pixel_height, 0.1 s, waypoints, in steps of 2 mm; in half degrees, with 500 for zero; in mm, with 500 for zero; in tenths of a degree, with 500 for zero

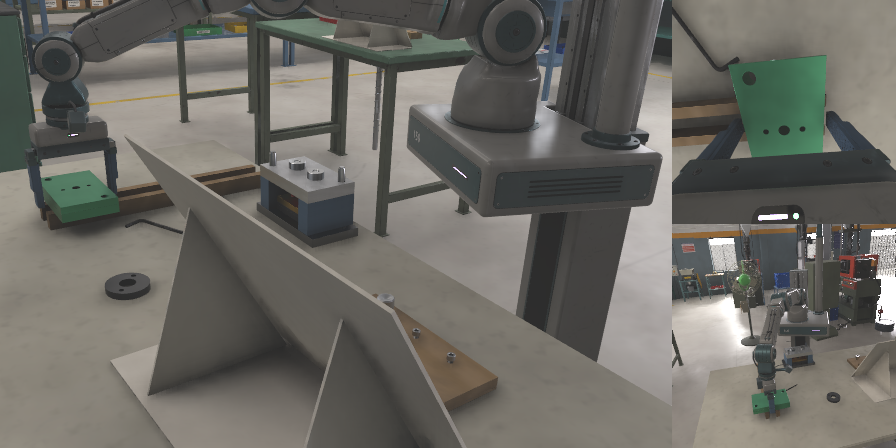R -416 429 1071, 0 100 0, -82 0 -57, 107. Base. Camera 1294, 1 40 92, 100 -3 0

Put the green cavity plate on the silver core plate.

R076192432500500500471 B500500500
